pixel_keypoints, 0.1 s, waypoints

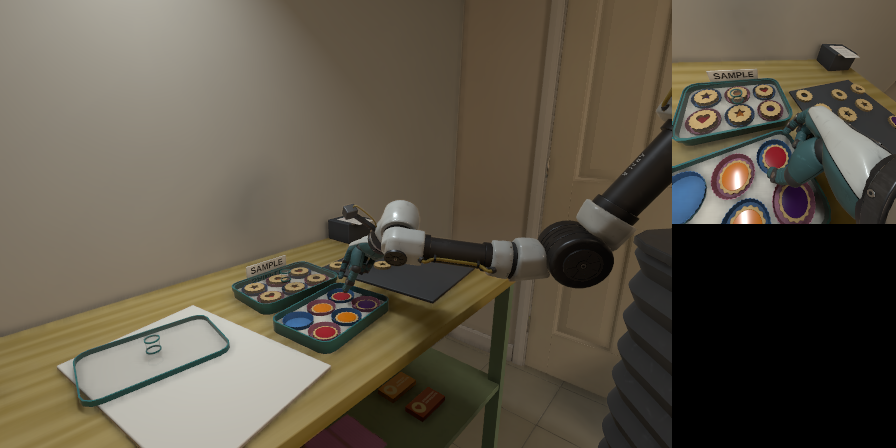R 19 135 879, -44 88 18, -13 -26 96, 39, tips 15 10 124, 15 84 125, 6 44 73, -10 40 65, -21 39 58. Base. Camera 411, -3 -97 -26

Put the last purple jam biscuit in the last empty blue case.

R545487546531559549525547545t500500500i500501500m500500500r500500500l500500502 B500500500
